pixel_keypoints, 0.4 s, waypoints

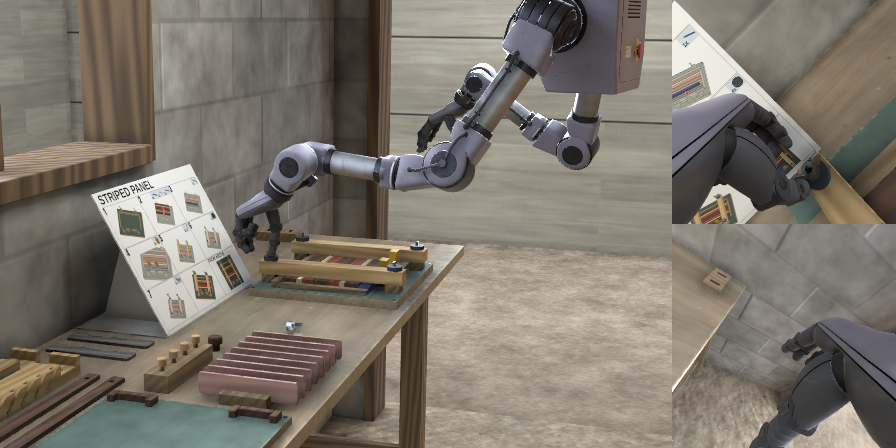R 286 -204 2797, -1 98 20, -89 -10 45, 96, tips 15 -12 123, 26 105 124, 5 106 125, -16 106 122, -40 102 103. L -168 52 2238, 0 98 20, 87 10 -49, 41, tips 20 -17 125, 23 -73 125, 5 -73 125, -11 -40 66, -27 -38 59. Base. Camera 597, 1 -98 -20

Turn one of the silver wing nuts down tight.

R604322500t500500500i500500500r500500500 L415450511427531514405527509t494498500i500500500m500500500r500500499l500500500 B500500500
